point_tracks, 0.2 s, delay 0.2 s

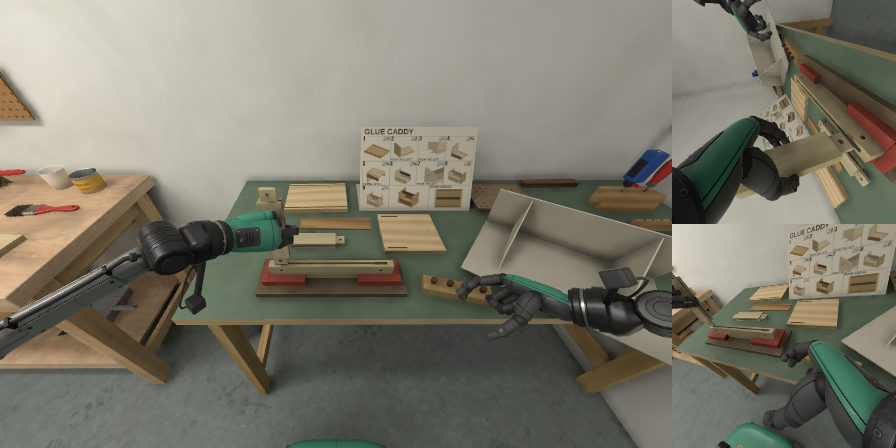R 272 169 453, -74 59 32, -8 -55 83, 78, tips 15 0 124, 23 94 125, 6 93 125, -10 41 66, -22 39 60. L -139 18 531, 0 -16 99, -100 -1 0, 45, tips 15 -17 124, 23 -77 126, 6 -76 125, -10 -43 55, -22 -42 51. Base. Head 0 39. Camera 558, 0 -75 -66
0: (539.5, 278.5, 0.415)
1: (492.5, 334.8, 0.412)
2: (462.6, 290.7, 0.494)
3: (0.015, 0.000, 0.124)
4: (0.023, 0.094, 0.125)
5: (0.006, 0.093, 0.125)
6: (-0.010, 0.041, 0.066)
7: (-0.022, 0.039, 0.060)
10: (255.5, 244.0, 0.412)
11: (259.1, 230.8, 0.531)
12: (287.9, 230.9, 0.531)
13: (0.015, -0.017, 0.124)
14: (0.023, -0.077, 0.126)
15: (0.006, -0.076, 0.125)
16: (-0.010, -0.043, 0.055)
17: (-0.022, -0.042, 0.051)
base: (0.000, 0.000, 0.000)
head: (0.002, 0.680)

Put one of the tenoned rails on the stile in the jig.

0: (539.6, 278.6, 0.415)
1: (492.6, 334.9, 0.412)
2: (462.7, 290.7, 0.494)
4: (0.023, 0.095, 0.125)
6: (-0.010, 0.041, 0.067)
7: (-0.021, 0.039, 0.059)
10: (255.5, 248.8, 0.423)
11: (262.1, 232.4, 0.541)
12: (283.9, 232.5, 0.540)
13: (0.016, -0.027, 0.123)
14: (0.023, -0.072, 0.125)
15: (0.006, -0.071, 0.124)
16: (-0.010, -0.044, 0.055)
head: (0.003, 0.680)
